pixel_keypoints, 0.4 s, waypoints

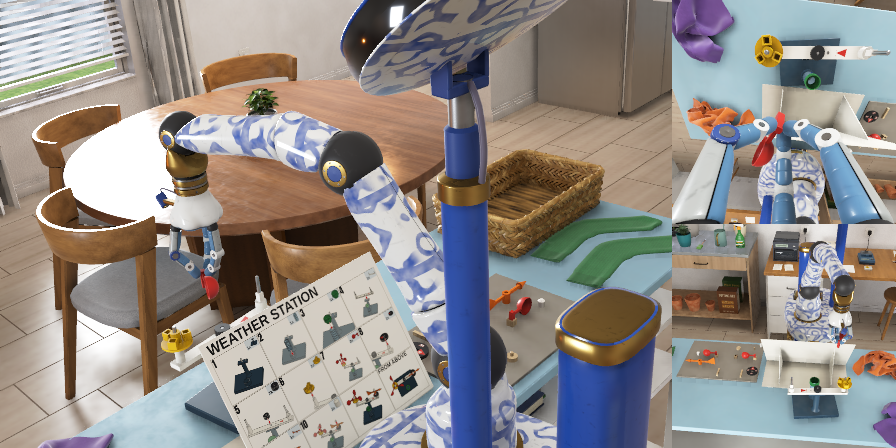R -231 78 1497, 10 91 40, 94 -22 27, 5, tips 0 -18 147, 6 3 146, -6 3 147. Base. Camera 1048, -10 -90 -43

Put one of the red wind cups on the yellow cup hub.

R325527525330616527341615522t500512495i489491492m512491492 B500500500
